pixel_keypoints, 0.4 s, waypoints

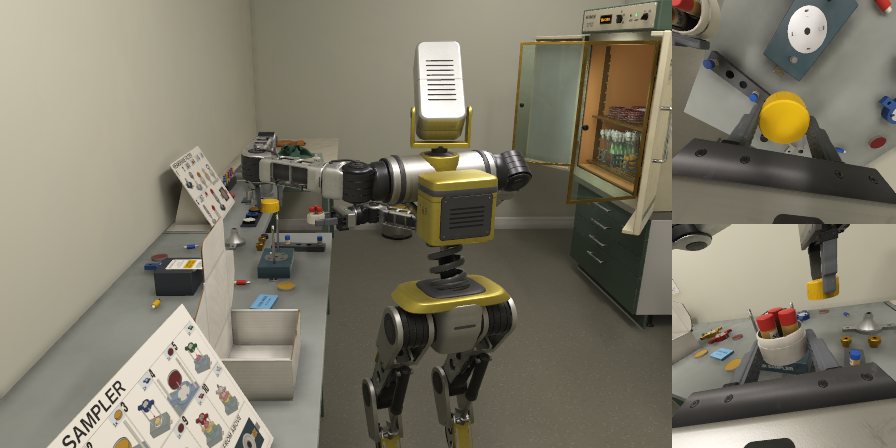R -67 -13 1873, -94 11 -33, -35 -28 89, 57. L -222 -68 1898, 1 95 30, -93 12 -35, 60. Base. Camera 687, -1 -95 -30

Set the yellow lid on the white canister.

R512487500483496502475489498 L459398490453454484467448498 B500500500
